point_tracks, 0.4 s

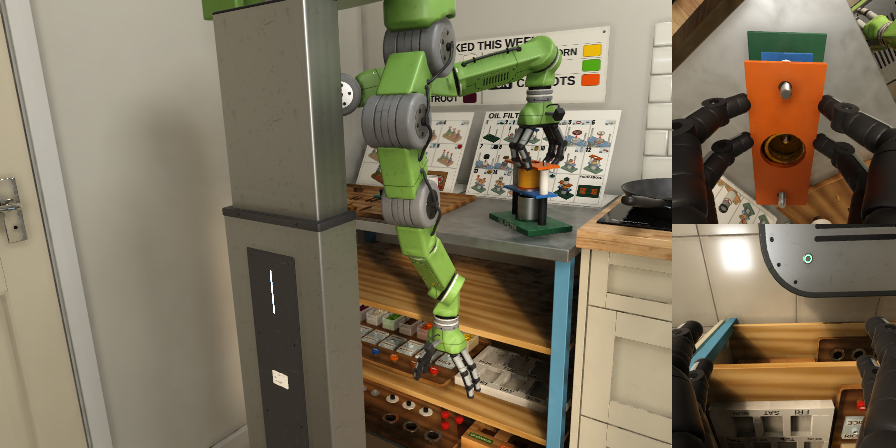R 276 391 1345, 6 97 25, -76 -12 63, 126, tips 18 -74 147, 18 74 147, -18 74 147, -18 -74 147. L 499 -152 1333, 7 96 27, -98 12 -18, 52, tips 19 34 146, 18 -34 146, -18 -34 146, -18 34 146. Base. Camera 1247, -6 -97 -25
0: (445.2, 335.6, 1.314)
1: (472.5, 388.7, 1.298)
2: (420.1, 370.9, 1.391)
3: (0.018, -0.074, 0.147)
4: (0.018, 0.074, 0.147)
5: (-0.018, 0.074, 0.147)
6: (-0.018, -0.074, 0.147)
10: (537.9, 112.6, 1.301)
11: (523.1, 163.2, 1.327)
12: (549.3, 160.4, 1.340)
13: (0.019, 0.034, 0.146)
14: (0.018, -0.034, 0.146)
15: (-0.018, -0.034, 0.146)
16: (-0.018, 0.034, 0.146)
base: (0.000, 0.000, 0.000)

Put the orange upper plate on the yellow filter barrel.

0: (445.2, 335.8, 1.315)
1: (472.5, 388.9, 1.299)
2: (420.2, 371.1, 1.391)
10: (537.0, 115.0, 1.303)
11: (524.8, 165.2, 1.330)
12: (545.6, 163.0, 1.340)
13: (0.019, 0.011, 0.140)
14: (0.018, -0.001, 0.136)
15: (-0.018, -0.002, 0.136)
16: (-0.018, 0.002, 0.136)
